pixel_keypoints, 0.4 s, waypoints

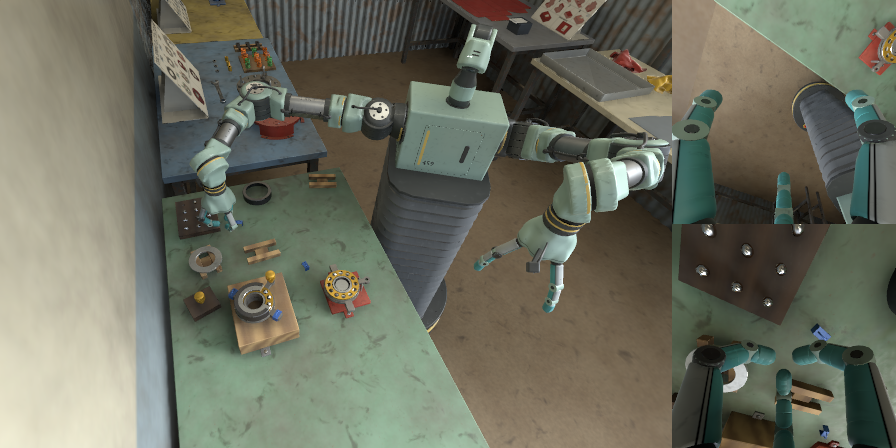R -344 1 1125, -7 65 76, 96 -16 22, 22, tips 0 -19 133, 16 9 133, -17 9 133. L 374 97 744, -7 65 75, -99 -16 4, 142, tips 0 82 147, 71 -41 147, -71 -41 147. Base. Camera 928, 7 -65 -75

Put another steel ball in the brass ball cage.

R343437542344480537361475540t500500500i500500500m500500500 B500500500
